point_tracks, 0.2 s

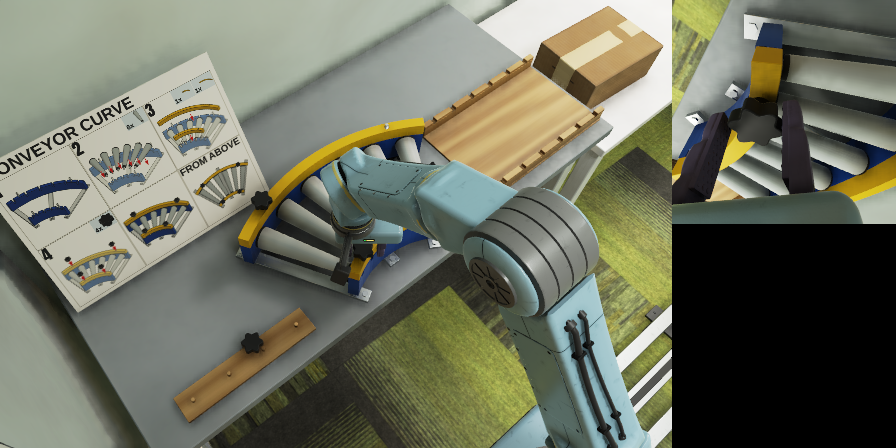R 27 43 1003, 0 52 86, -100 0 0, 42. Base. Camera 993, 0 -52 -86
0: (352.5, 210.2, 0.901)
1: (369.3, 248.3, 1.003)
2: (332.4, 248.4, 1.004)
base: (0.000, 0.000, 0.000)

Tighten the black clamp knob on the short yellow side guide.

0: (354.5, 210.2, 0.901)
1: (359.2, 248.3, 1.004)
2: (346.0, 248.4, 1.003)
